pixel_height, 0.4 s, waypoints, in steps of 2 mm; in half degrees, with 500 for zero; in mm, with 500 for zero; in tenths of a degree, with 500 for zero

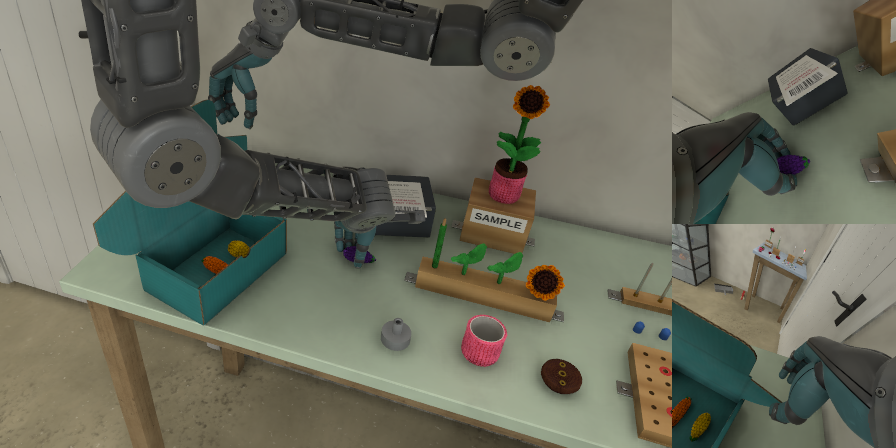R -152 454 884, 6 99 -15, -83 14 54, 39, tips 15 20 124, 21 74 126, 4 74 125, -12 75 122. L 73 657 769, -1 100 -1, 10 -1 -99, 25, tips 15 -27 125, 21 -67 126, 4 -66 125, -13 -66 122. Base. Camera 1452, 3 61 79, 100 -5 0

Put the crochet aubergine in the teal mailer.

R235117499500500500501t500500500i500500500m500499500r500500500 L355253398500500500480t500488497i500510498m500504499r500507500 B500500500
